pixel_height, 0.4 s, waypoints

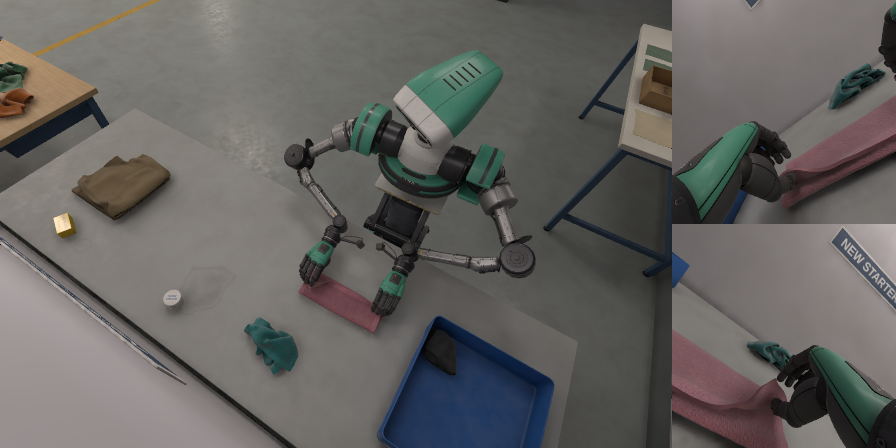R -25 1109 523, -31 78 -53, -40 -62 -67, 24, tips 15 27 124, 21 66 125, 4 67 125, -13 67 122, -27 69 109. L 193 1111 429, -31 79 -53, 39 62 68, 22, tips 15 -29 124, 21 -66 126, 4 -65 125, -12 -66 122, -27 -68 109. Base. Camera 1161, 4 82 57, 100 -5 0

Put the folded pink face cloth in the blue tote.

R312279056500500500513t500494500i500506500m500506500r500507500l500507500 L376306054500500500512t500506500i500494500m500494500r500495500l500495500 B500500500
